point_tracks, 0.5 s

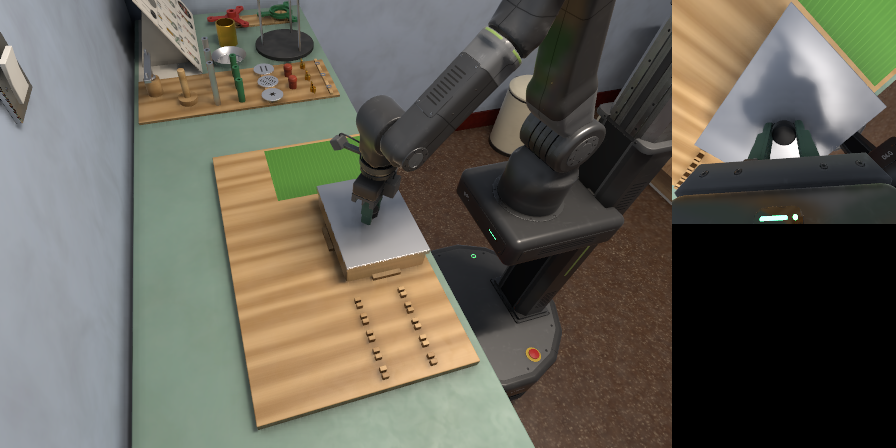R 72 -25 885, -3 64 77, 48 -67 57, 31. Base. Camera 749, 3 -64 -77
0: (376.1, 168.6, 0.793)
1: (364.5, 219.3, 0.870)
2: (375.0, 203.4, 0.899)
base: (0.000, 0.000, 0.000)

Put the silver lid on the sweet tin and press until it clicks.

0: (376.2, 169.0, 0.793)
1: (362.2, 223.5, 0.864)
2: (377.6, 200.0, 0.906)
